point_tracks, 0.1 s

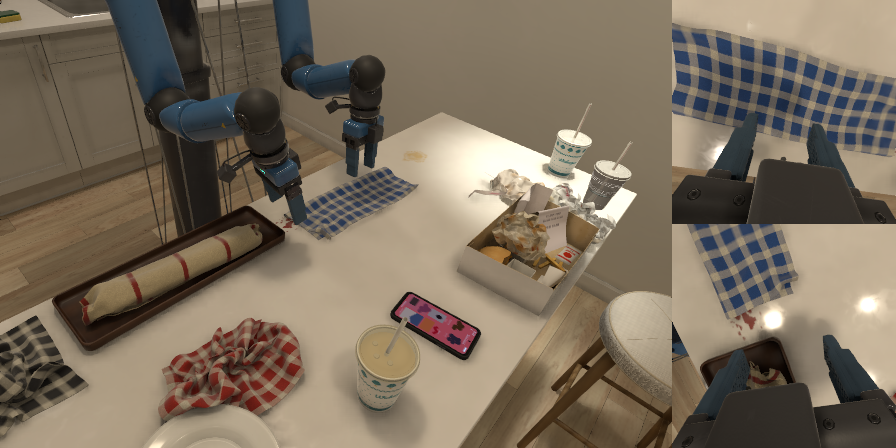R -99 -38 884, 14 67 73, 60 52 -60, 80. L 61 -141 1063, -3 82 57, -68 41 -61, 55. Base. Camera 1560, 9 -77 -63
0: (271.7, 158.3, 0.796)
1: (273.3, 192.4, 0.914)
2: (299.8, 217.1, 0.853)
10: (363.2, 118.5, 0.994)
11: (349.8, 170.4, 1.040)
12: (369.5, 160.5, 1.086)
base: (0.000, 0.000, 0.000)

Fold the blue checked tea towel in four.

10: (358.9, 127.4, 1.001)
11: (348.0, 178.9, 1.046)
12: (366.7, 169.5, 1.088)
